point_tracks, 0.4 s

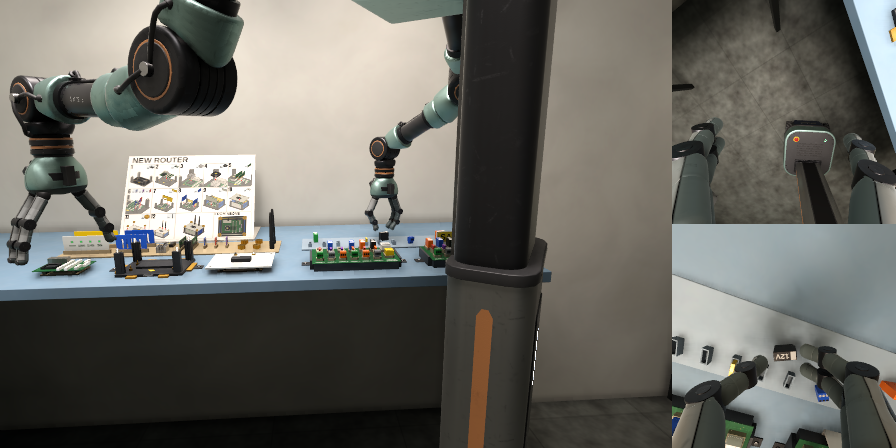R 147 3 1281, 1 97 22, 90 -10 43, 34, tips 0 -26 145, 12 25 147, -12 25 147. L -456 34 701, 1 98 21, 49 -19 85, 126, tips 0 75 145, 12 -74 147, -12 -74 147. Base. Camera 334, -1 -98 -21
0: (383.1, 185.4, 1.254)
1: (374.8, 224.8, 1.269)
2: (389.7, 223.0, 1.292)
3: (0.000, -0.026, 0.145)
4: (0.012, 0.025, 0.147)
5: (-0.012, 0.025, 0.147)
10: (55.5, 171.9, 0.676)
11: (107.6, 233.6, 0.763)
12: (17.3, 253.7, 0.639)
13: (0.000, 0.075, 0.145)
14: (0.012, -0.074, 0.147)
15: (-0.012, -0.074, 0.147)
base: (0.000, 0.000, 0.000)

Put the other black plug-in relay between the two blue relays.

0: (383.2, 186.6, 1.255)
1: (375.0, 226.0, 1.270)
2: (389.7, 224.1, 1.294)
3: (0.000, -0.026, 0.146)
10: (55.4, 171.9, 0.676)
11: (107.6, 233.6, 0.764)
12: (17.3, 253.7, 0.639)
